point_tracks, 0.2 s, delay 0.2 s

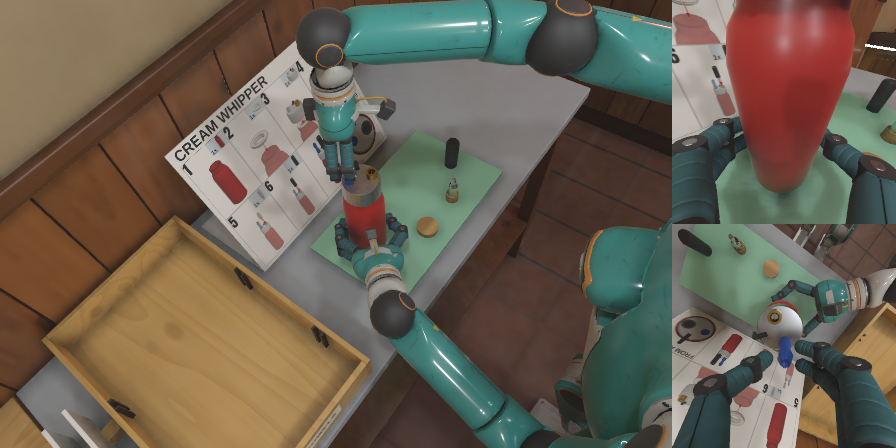R 15 -100 820, 12 54 83, -8 84 -53, 23, tips 0 -21 145, 12 20 146, -12 20 146. L 60 1 977, -12 -60 79, 98 -21 -1, 69, tips 0 43 145, 12 -43 146, -12 -44 146. Base. Camera 892, -12 -53 -84
0: (335.2, 106.0, 0.720)
1: (345.1, 150.3, 0.832)
2: (343.3, 171.2, 0.808)
3: (0.000, -0.021, 0.145)
4: (0.012, 0.020, 0.146)
5: (-0.012, 0.020, 0.146)
10: (378.1, 264.7, 0.882)
11: (388.9, 218.3, 0.977)
12: (343.6, 228.3, 0.977)
13: (0.000, 0.043, 0.145)
14: (0.012, -0.043, 0.146)
15: (-0.012, -0.044, 0.146)
base: (0.000, 0.000, 0.000)

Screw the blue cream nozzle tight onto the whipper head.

0: (334.6, 105.6, 0.719)
1: (333.6, 154.2, 0.829)
2: (353.1, 166.8, 0.810)
10: (378.1, 264.7, 0.882)
11: (385.1, 219.1, 0.976)
12: (347.3, 227.4, 0.977)
13: (0.000, 0.011, 0.138)
14: (0.012, -0.017, 0.142)
15: (-0.012, -0.018, 0.141)
